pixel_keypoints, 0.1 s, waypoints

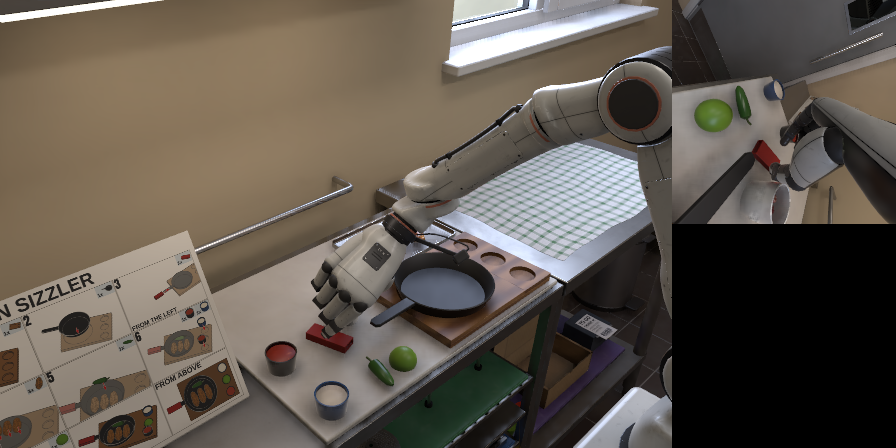R 2 176 1147, -44 63 64, -49 42 -76, 21, tips 22 36 176, 22 96 178, 9 62 104, -14 57 93, -30 56 84. Base. Camera 798, 0 -87 -50

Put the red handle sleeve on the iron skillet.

R530611517506654517493675514t500498500i500502500m500500502r500500501l500500500 B500500500
